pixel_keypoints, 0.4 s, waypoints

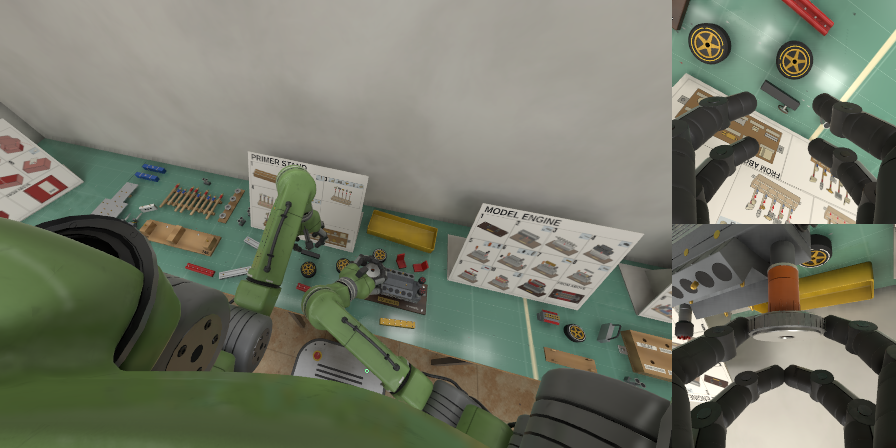R 116 130 724, 58 -19 79, -70 -61 37, 45, tips 19 -29 147, 18 33 147, -18 6 141, -18 -7 141. L -87 52 734, 0 53 85, -97 22 -14, 38, tips 19 27 146, 18 -27 146, -18 -26 146, -18 27 147. Base. Camera 845, 0 -52 -85

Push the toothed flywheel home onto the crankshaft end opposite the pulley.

R533572489558559494545542487t500518495i500475493m500497498r500503499 L466492500460529499482520501t500500500i500499500m500500500r500500499 B500500500
